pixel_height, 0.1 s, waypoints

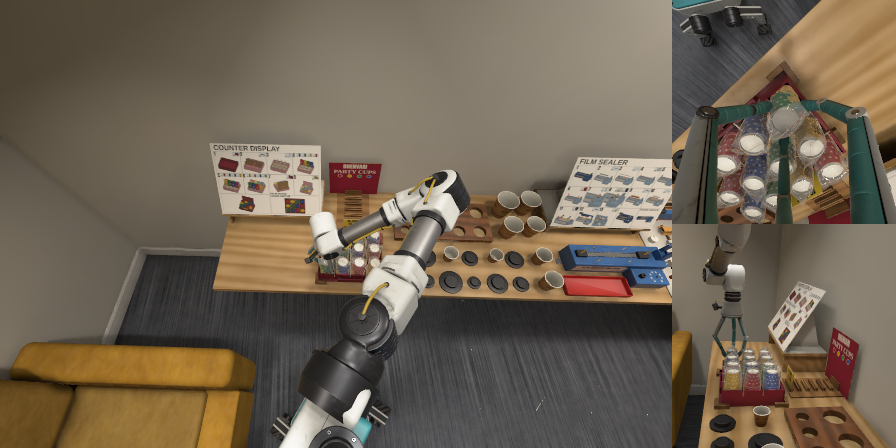R -39 1126 480, 1 100 2, -32 -1 95, 40, tips 0 -25 199, 23 14 199, -24 14 199. Base. Head -59 60. Camera 1217, 0 86 50, 100 0 0

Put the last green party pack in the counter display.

R326262088500500501486t500508498i485492495m514493496 B500500500 E502501
